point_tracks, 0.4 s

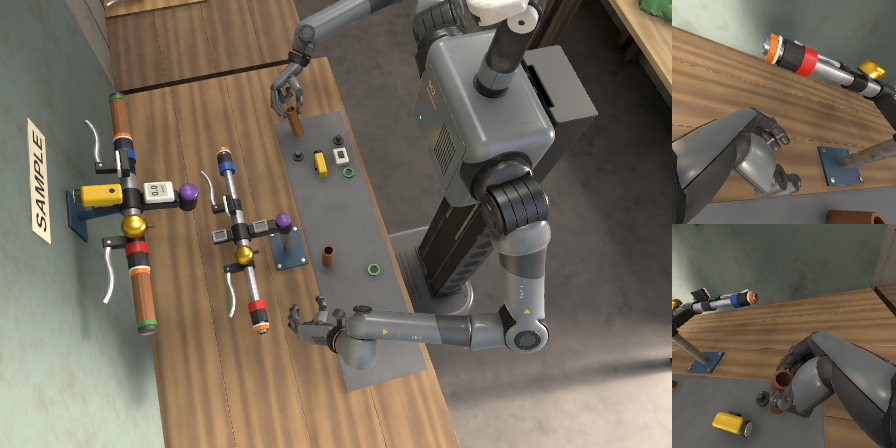R -131 -330 1499, 25 91 32, -97 24 7, 24, tips 17 26 123, 25 67 125, 6 67 125, -13 42 57. L -71 209 1308, -13 -55 83, 89 -44 -15, 47, tips 17 -15 124, 26 -78 125, 6 -79 125, -13 -40 66. Base. Camera 2210, 3 -41 -91
0: (278.4, 68.9, 1.460)
1: (297.5, 108.3, 1.497)
2: (282.9, 112.2, 1.500)
3: (0.017, 0.026, 0.123)
4: (0.025, 0.067, 0.125)
5: (0.006, 0.067, 0.125)
6: (-0.013, 0.042, 0.057)
10: (311.4, 339.5, 1.208)
11: (318.6, 299.5, 1.303)
12: (295.5, 310.3, 1.313)
13: (0.017, -0.015, 0.124)
14: (0.026, -0.078, 0.125)
15: (0.006, -0.079, 0.125)
16: (-0.013, -0.040, 0.066)
base: (0.000, 0.000, 0.000)

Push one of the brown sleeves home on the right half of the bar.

0: (255.7, 63.8, 1.487)
1: (269.8, 102.6, 1.484)
2: (260.5, 105.5, 1.491)
3: (0.019, 0.044, 0.119)
4: (0.024, 0.058, 0.122)
5: (0.006, 0.057, 0.121)
6: (-0.013, 0.041, 0.058)
10: (330.0, 299.2, 1.215)
11: (337.6, 271.8, 1.325)
12: (313.7, 277.7, 1.325)
13: (0.017, -0.017, 0.123)
14: (0.026, -0.078, 0.124)
15: (0.006, -0.077, 0.124)
16: (-0.013, -0.040, 0.067)
